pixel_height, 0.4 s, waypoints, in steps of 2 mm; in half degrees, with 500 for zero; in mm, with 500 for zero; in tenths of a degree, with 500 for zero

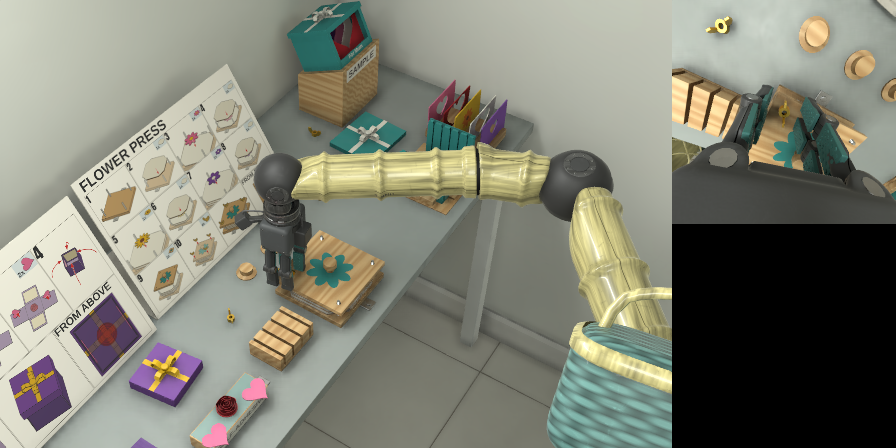R -93 1279 1119, 1 100 0, 39 0 92, 40. Base. Camera 2143, 0 72 69, 100 0 0

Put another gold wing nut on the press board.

R283249460 B500500500
